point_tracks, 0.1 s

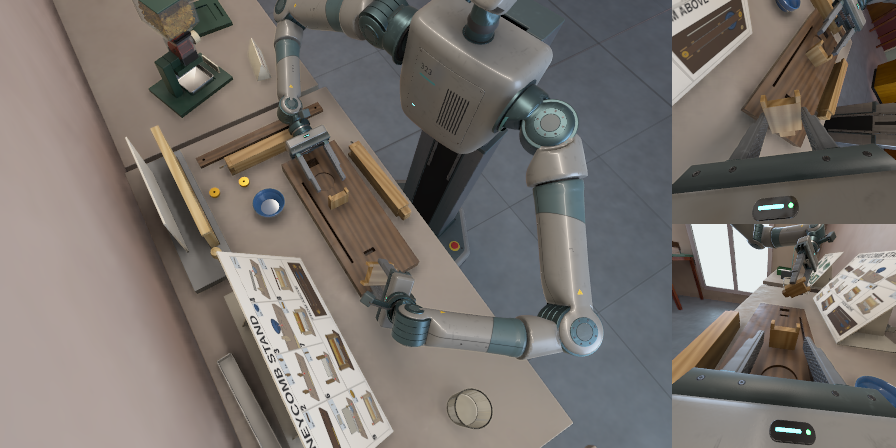R -18 -126 1262, 48 87 -12, -87 45 -21, 73. L 114 134 1104, -15 -28 95, 25 -94 -24, 60. Base. Camera 1178, 1 -42 -91
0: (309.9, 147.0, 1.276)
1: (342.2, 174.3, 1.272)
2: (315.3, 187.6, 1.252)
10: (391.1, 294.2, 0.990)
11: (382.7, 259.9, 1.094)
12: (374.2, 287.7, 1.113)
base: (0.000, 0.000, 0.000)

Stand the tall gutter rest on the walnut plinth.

0: (309.9, 146.9, 1.276)
1: (342.2, 174.2, 1.272)
2: (315.3, 187.5, 1.252)
10: (393.2, 288.2, 1.001)
11: (383.6, 254.8, 1.103)
12: (371.1, 277.3, 1.118)
